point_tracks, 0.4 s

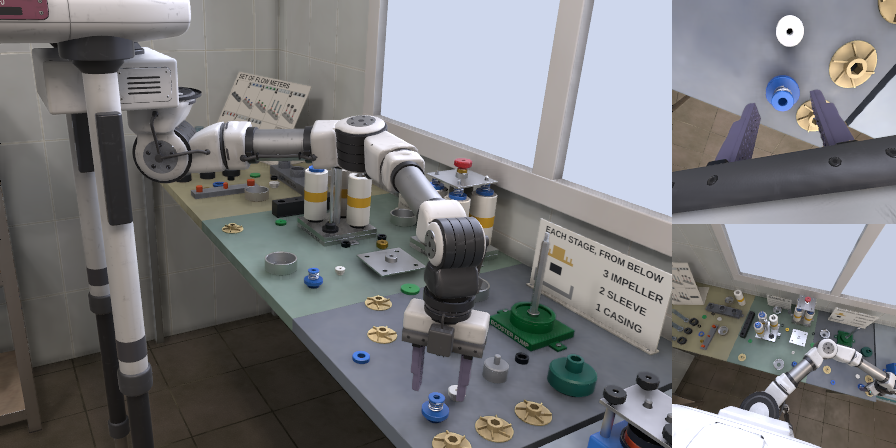R 149 233 876, -3 93 36, 94 15 -32, 53. Base. Camera 588, 4 -93 -36
0: (446.3, 311.1, 0.833)
1: (413.4, 378.6, 0.887)
2: (463.6, 390.6, 0.864)
base: (0.000, 0.000, 0.000)

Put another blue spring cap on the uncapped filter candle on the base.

0: (442.9, 331.7, 0.846)
1: (410.7, 397.0, 0.900)
2: (460.1, 409.3, 0.877)
